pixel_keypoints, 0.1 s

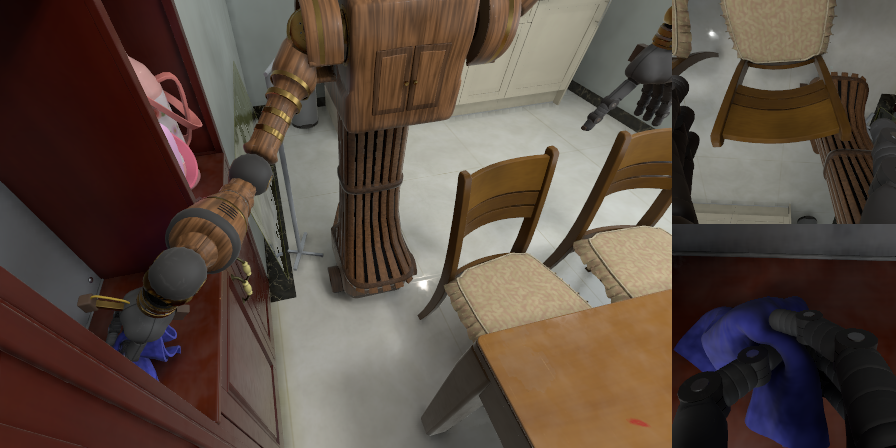R -377 210 582, -64 59 49, -27 -77 58, 5, tips 0 -7 143, 23 -1 145, 0 15 150, -23 13 144. L 611 -226 693, 3 68 74, -98 18 -13, 126, tips 0 76 145, 23 -74 147, 0 -74 147, -23 -74 147. Camera 1524, -3 -68 -74

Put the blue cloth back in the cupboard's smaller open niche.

R319638534300688541300672535t500513493i500496497m500482493r500499499 L821254500752349500810335500
